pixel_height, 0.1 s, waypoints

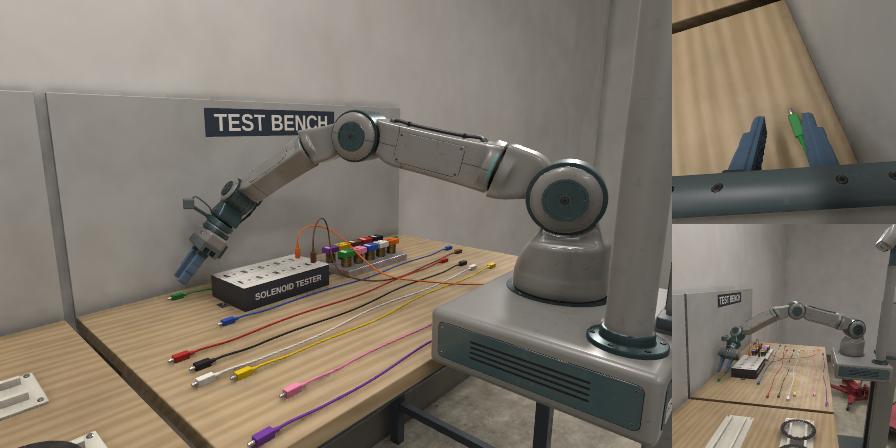R -357 319 1003, -57 77 -31, -49 -1 87, 34. Base. Camera 377, 0 20 98, 100 1 0

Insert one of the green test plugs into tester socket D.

R181277053501500499494 B500500500
